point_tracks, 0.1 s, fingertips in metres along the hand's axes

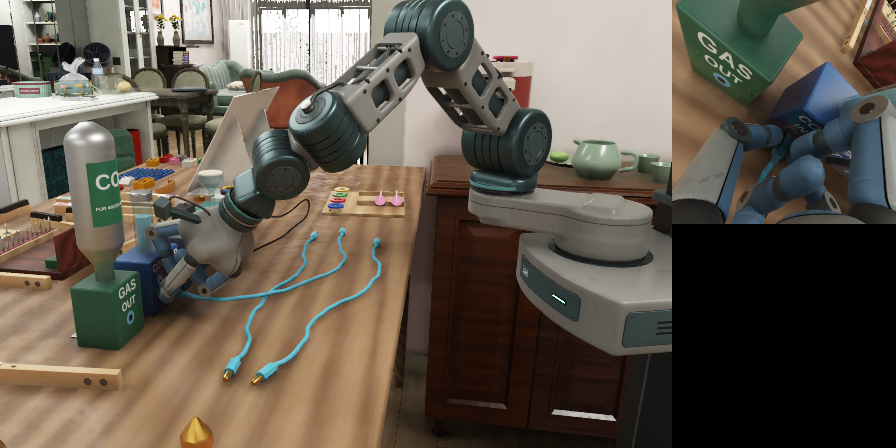R -236 96 856, -63 66 41, 29 -29 91, 9, tips 0 -15 157, 21 0 125, 0 13 159, 23 0 99. Base. Camera 380, 0 -96 -29
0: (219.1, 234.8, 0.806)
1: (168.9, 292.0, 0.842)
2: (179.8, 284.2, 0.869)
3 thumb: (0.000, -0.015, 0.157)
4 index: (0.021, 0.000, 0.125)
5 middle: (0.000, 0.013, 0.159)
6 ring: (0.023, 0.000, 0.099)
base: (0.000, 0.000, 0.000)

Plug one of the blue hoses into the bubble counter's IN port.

0: (218.8, 234.9, 0.806)
1: (167.4, 292.8, 0.840)
2: (180.5, 283.5, 0.872)
3 thumb: (0.000, -0.016, 0.159)
5 middle: (0.000, 0.019, 0.159)
6 ring: (0.024, 0.000, 0.098)
